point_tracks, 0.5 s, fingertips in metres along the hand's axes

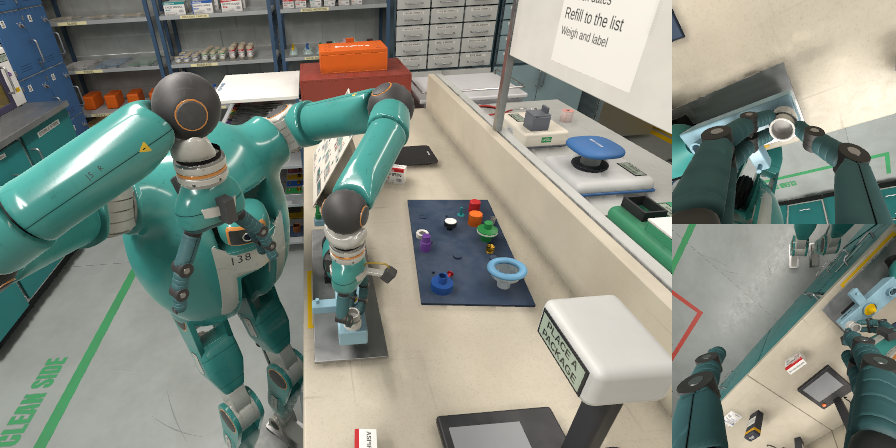R -153 68 587, 4 84 54, 66 -43 62, 126, tips 0 -75 146, 12 74 147, -12 74 147. L 30 170 798, 7 81 59, -35 57 -74, 18, tips 0 18 144, 12 -17 147, -12 -17 147. Base. Camera 694, -5 -84 -54
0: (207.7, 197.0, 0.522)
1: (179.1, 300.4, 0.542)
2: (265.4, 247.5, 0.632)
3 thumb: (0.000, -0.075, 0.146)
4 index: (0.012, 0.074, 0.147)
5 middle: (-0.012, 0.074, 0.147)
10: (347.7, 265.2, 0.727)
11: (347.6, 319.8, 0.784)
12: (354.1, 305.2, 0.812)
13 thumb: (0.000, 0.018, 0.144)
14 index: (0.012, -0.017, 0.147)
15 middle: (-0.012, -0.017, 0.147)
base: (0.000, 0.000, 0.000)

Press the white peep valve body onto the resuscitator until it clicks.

0: (207.9, 197.2, 0.522)
1: (179.3, 300.6, 0.542)
2: (265.5, 247.6, 0.632)
10: (348.0, 271.8, 0.736)
11: (349.3, 322.2, 0.798)
12: (353.1, 313.6, 0.815)
13 thumb: (0.000, -0.015, 0.126)
14 index: (0.012, 0.010, 0.133)
15 middle: (-0.012, 0.011, 0.133)
